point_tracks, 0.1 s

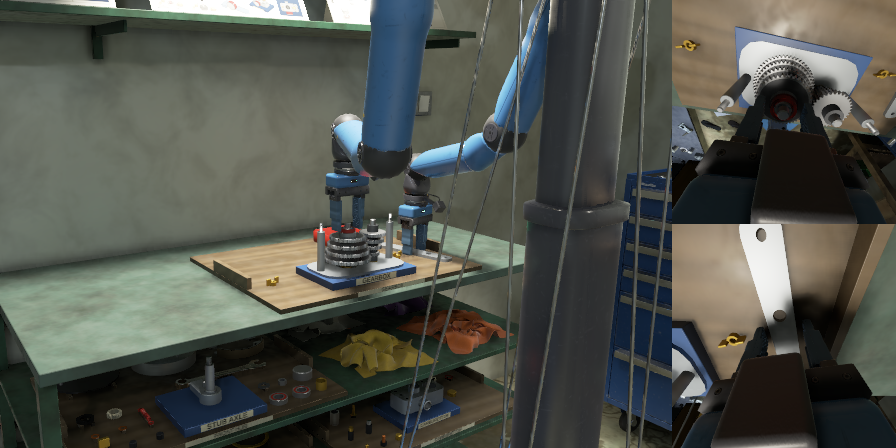R 214 67 1785, -1 97 23, 67 -16 72, 52. L 26 1 1554, -1 98 22, 82 -12 56, 52. Base. Camera 483, 1 -98 -22
0: (414.9, 204.4, 1.758)
1: (405.4, 249.8, 1.759)
2: (420.7, 244.9, 1.811)
10: (346.6, 173.4, 1.528)
11: (358.1, 221.5, 1.574)
12: (333.7, 225.1, 1.534)
base: (0.000, 0.000, 0.000)

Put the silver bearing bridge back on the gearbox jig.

0: (414.9, 204.6, 1.757)
1: (409.8, 248.6, 1.773)
2: (416.5, 246.4, 1.796)
10: (346.5, 173.7, 1.527)
11: (358.2, 222.0, 1.573)
12: (333.7, 225.5, 1.533)
